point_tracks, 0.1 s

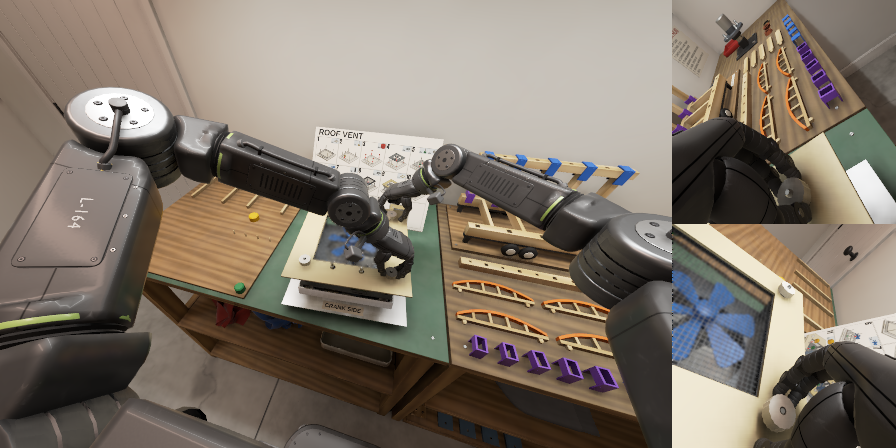R 155 -24 614, 0 73 68, -86 -35 37, 34, tips 14 16 104, 20 63 105, 5 62 105, -8 34 54, -18 33 49. L 117 101 474, 0 74 68, -100 -2 2, 15, tips 15 -24 104, 21 -53 106, 3 -51 104, -9 -36 47, -18 -35 43. Base. Camera 543, 0 -74 -68
0: (400.5, 176.0, 0.532)
1: (401.2, 217.7, 0.604)
2: (382.4, 211.2, 0.624)
3: (0.014, 0.016, 0.104)
4: (0.020, 0.063, 0.105)
5: (0.005, 0.062, 0.105)
6: (-0.008, 0.034, 0.054)
7: (-0.018, 0.033, 0.049)
10: (401.8, 229.9, 0.393)
11: (381.9, 270.3, 0.475)
12: (398.6, 270.7, 0.474)
13: (0.015, -0.024, 0.104)
14: (0.021, -0.053, 0.106)
15: (0.003, -0.051, 0.104)
16: (-0.009, -0.036, 0.047)
17: (-0.018, -0.035, 0.043)
base: (0.000, 0.000, 0.000)

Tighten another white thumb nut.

0: (399.7, 182.0, 0.545)
1: (400.5, 222.2, 0.616)
2: (382.0, 215.7, 0.636)
3: (0.013, 0.016, 0.104)
5: (0.005, 0.063, 0.105)
7: (-0.017, 0.033, 0.048)
10: (401.4, 229.6, 0.395)
11: (385.4, 269.8, 0.476)
12: (395.1, 271.4, 0.473)
13: (0.012, -0.052, 0.092)
14: (0.017, -0.033, 0.097)
15: (0.005, -0.039, 0.098)
